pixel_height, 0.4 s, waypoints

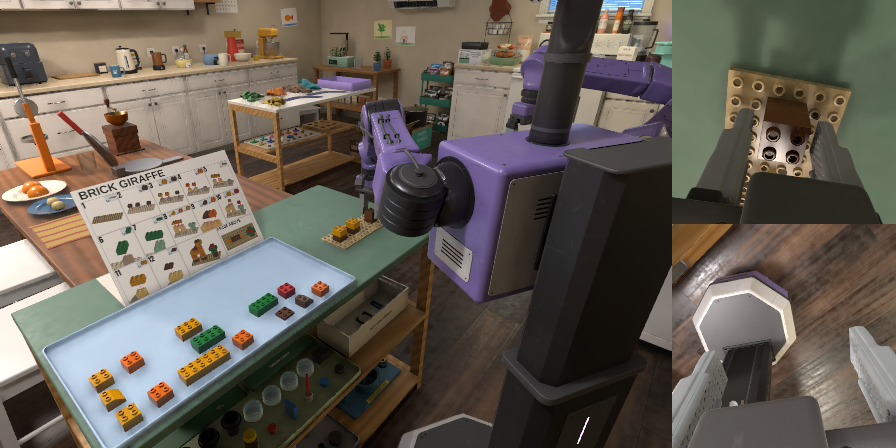R 502 327 1049, 0 100 0, 94 0 33, 94. L 107 577 1192, 0 100 0, 76 0 -65, 45. Base. Camera 618, -1 46 89, 100 2 0

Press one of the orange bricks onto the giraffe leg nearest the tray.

R524148291 L368203082 B500500500
